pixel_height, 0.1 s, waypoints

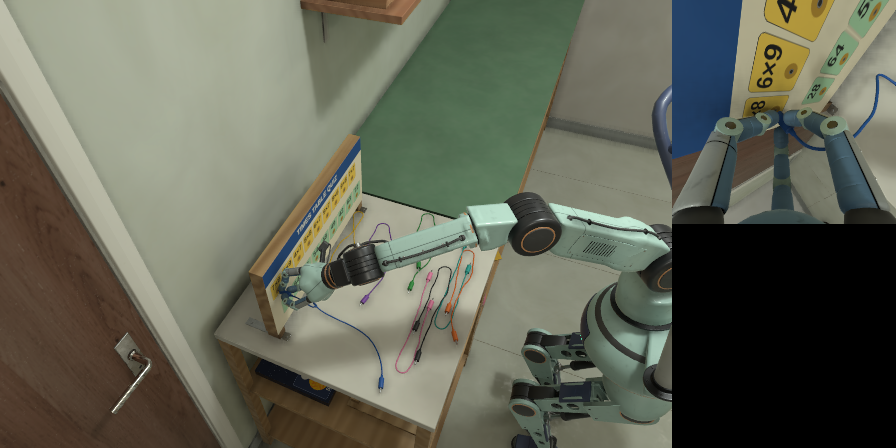R -177 1014 718, -73 65 21, 53 74 -42, 10, tips 0 -15 147, 11 2 144, -12 2 145. Base. Camera 1198, -4 73 68, 100 6 0

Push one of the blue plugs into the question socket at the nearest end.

R284290184500500501490t500500500i486498493m515498493 B500500500
